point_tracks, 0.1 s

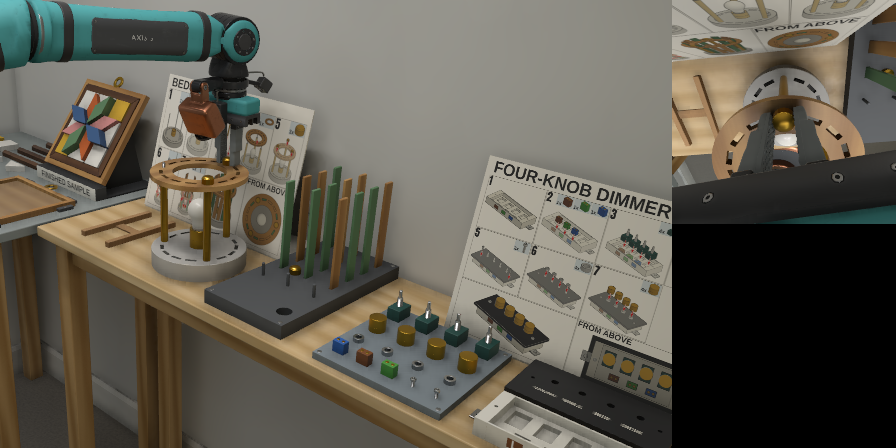R -206 -127 1443, -7 93 36, 86 24 -46, 21. Camera 619, 7 -93 -36
0: (228.3, 94.3, 1.400)
1: (218.8, 154.5, 1.453)
2: (235.7, 158.8, 1.434)

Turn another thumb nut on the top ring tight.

0: (228.3, 94.5, 1.400)
1: (215.7, 154.0, 1.456)
2: (238.9, 159.8, 1.430)
